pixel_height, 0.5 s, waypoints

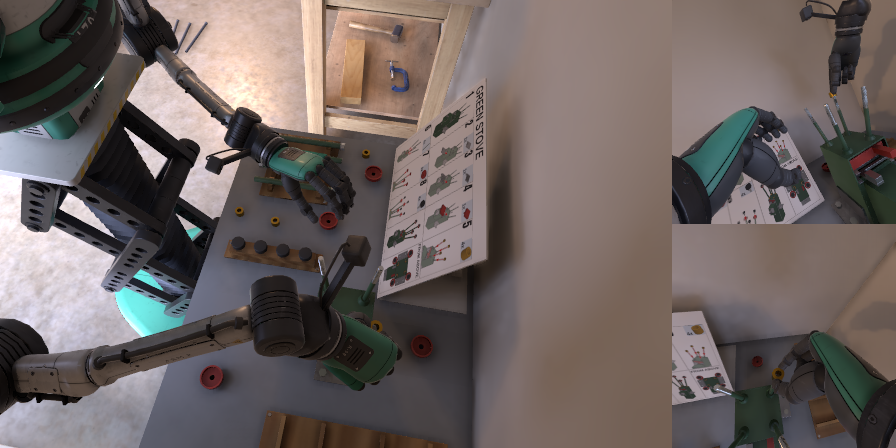R 66 603 167, 15 87 46, 77 19 -61, 7, tips 16 30 124, 16 60 126, 6 44 65, -10 42 58, -21 41 53. L -6 651 390, 50 65 -57, -64 72 26, 60, tips 15 -9 124, 21 -85 126, 4 -85 125, -12 -85 122, -27 -87 110. Base. Camera 883, 2 87 49, 100 -2 0

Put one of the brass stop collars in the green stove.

R370331256500500500493t500507499i501493498m500500499r500500501l500500500 L325213232500500500499t500501500i500500500m500499500r500500500l500500500 B500500500
